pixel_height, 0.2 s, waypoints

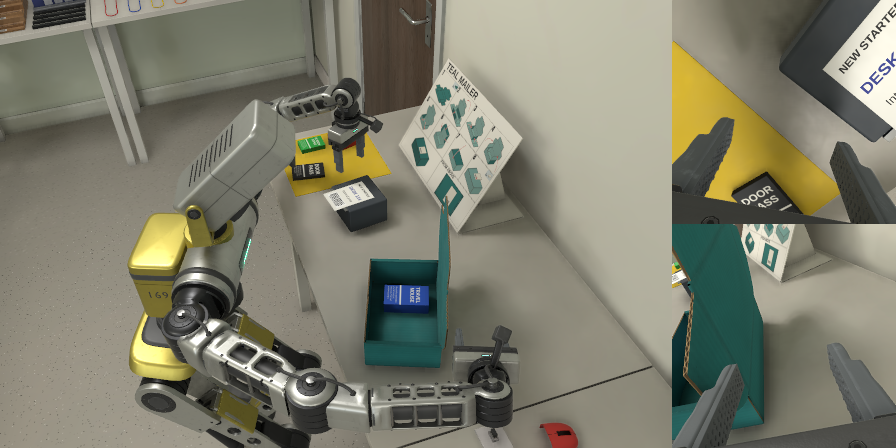R 212 1009 774, 8 37 92, 100 0 -9, 66. L -26 1078 1440, 0 100 0, -66 0 -75, 75. Base. Camera 1187, -4 67 74, 100 6 0

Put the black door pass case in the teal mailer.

L343156106500482500500 B500500500
